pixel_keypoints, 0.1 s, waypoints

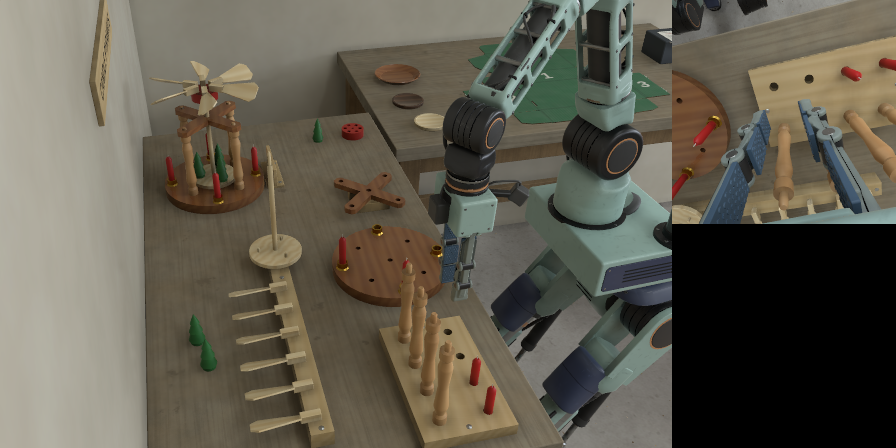R 192 90 1163, 0 81 58, 27 56 -78, 36. Base. Camera 900, -1 -82 -58

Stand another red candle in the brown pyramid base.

R642524459626600462641634460 B500501500
